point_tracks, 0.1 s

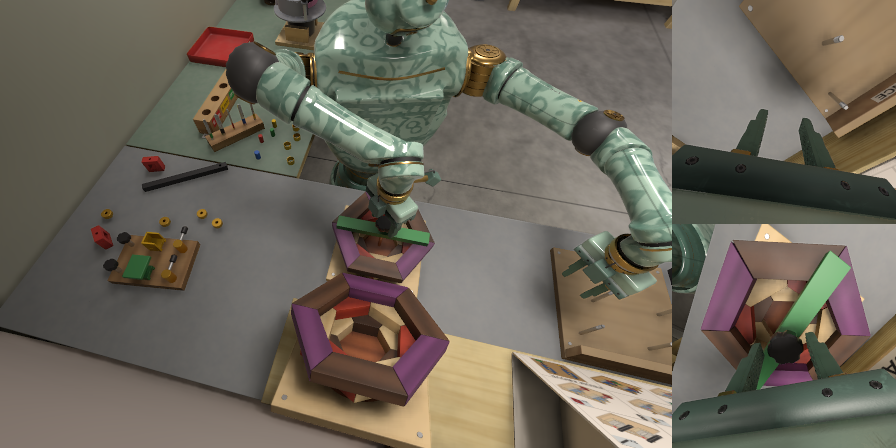R 112 -5 738, 0 49 87, 52 74 -42, 54. L 509 122 670, 0 50 86, 41 79 -46, 41. Base. Camera 790, -1 -50 -87
0: (391.7, 191.0, 0.634)
1: (374.4, 209.4, 0.754)
2: (393.2, 233.2, 0.723)
10: (622.0, 258.0, 0.566)
11: (589.0, 294.5, 0.656)
12: (567.0, 269.0, 0.684)
base: (0.000, 0.000, 0.000)

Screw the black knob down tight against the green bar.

0: (391.2, 190.8, 0.632)
1: (368.9, 214.2, 0.746)
2: (398.1, 227.9, 0.728)
10: (621.8, 258.4, 0.567)
11: (588.8, 294.7, 0.656)
12: (566.8, 269.3, 0.685)
